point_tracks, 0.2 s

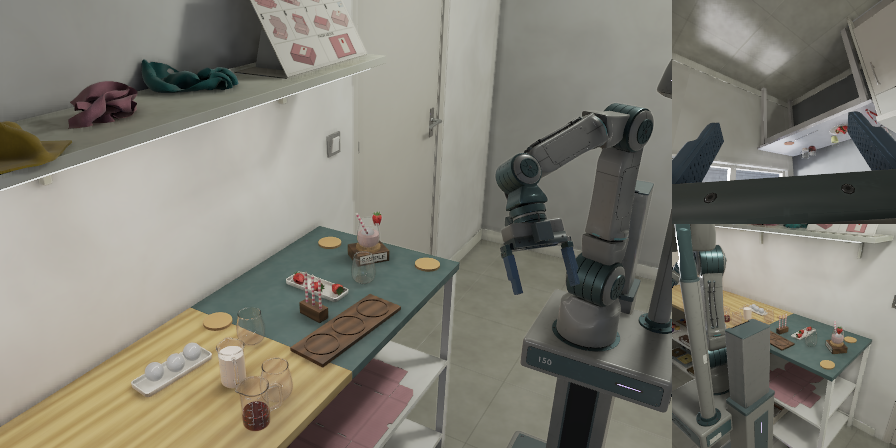R 402 114 1184, 17 96 -23, 97 -12 21, 110. Base. Camera 1015, -2 -91 -42
0: (529.7, 222.7, 1.212)
1: (514.1, 287.4, 1.170)
2: (574.8, 278.0, 1.198)
base: (0.000, 0.000, 0.000)

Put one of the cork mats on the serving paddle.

0: (529.0, 222.5, 1.213)
1: (513.4, 287.1, 1.171)
2: (574.2, 277.7, 1.199)
base: (0.002, 0.000, 0.004)
